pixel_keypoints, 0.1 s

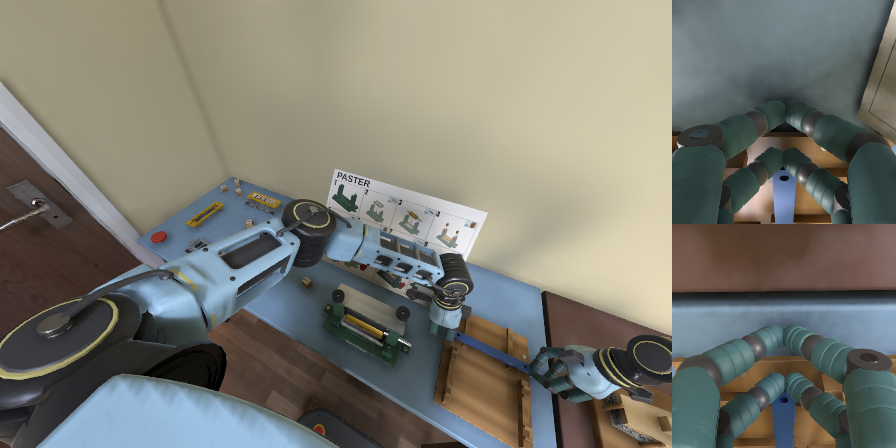R 470 344 519, -21 61 76, -47 62 -62, 0, tips 19 -7 131, 19 6 131, -19 7 130, -19 -6 130. L 278 272 594, 21 77 61, 48 -62 62, 0, tips 19 7 131, 19 -6 131, -19 -7 131, -19 6 131. Base. Camera 637, 0 -71 -71

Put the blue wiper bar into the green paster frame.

R776706447712710457713724456t500503498i500497498m500496499r500503499 L615606452612643458610653457t500498499i500504498m500505498r500495498
